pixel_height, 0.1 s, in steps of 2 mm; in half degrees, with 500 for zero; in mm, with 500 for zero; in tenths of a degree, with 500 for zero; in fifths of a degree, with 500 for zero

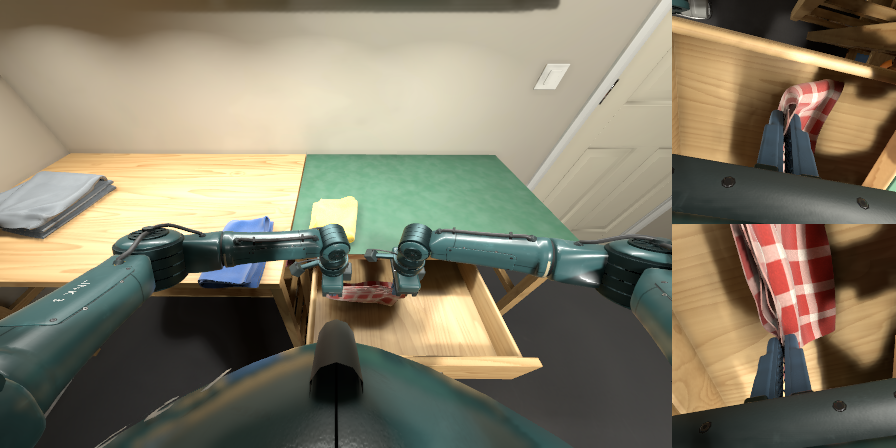R 164 565 312, 0 100 4, 2 -4 100, 4. L -9 566 311, -1 100 4, 1 -4 100, 4. Base. Head 0 45. Camera 1316, 0 71 71, 100 0 0

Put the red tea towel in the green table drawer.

R395295369497500500496 L332295368497500500496 E500500
